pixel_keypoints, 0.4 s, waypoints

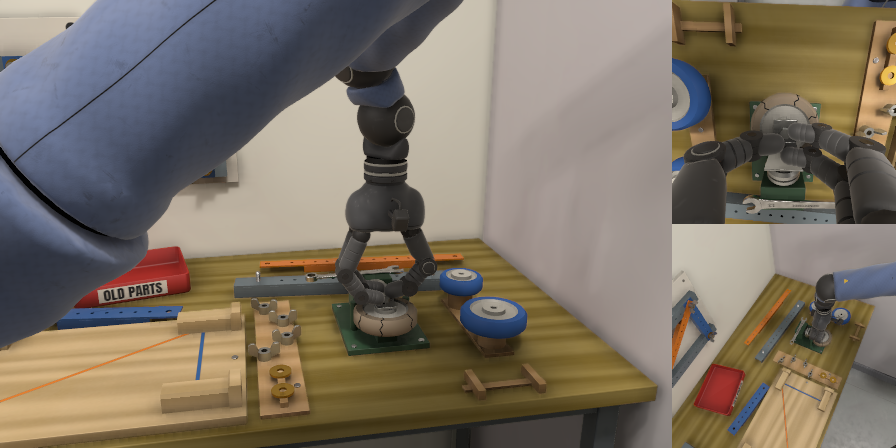R 71 109 864, 2 96 29, -99 5 -11, 0, tips 0 -11 158, 15 13 161, -15 7 159. Base. Camera 434, -2 -95 -30

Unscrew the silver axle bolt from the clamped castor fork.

R546493495549607503542614488t500501499i500493497m500500500 B500500500
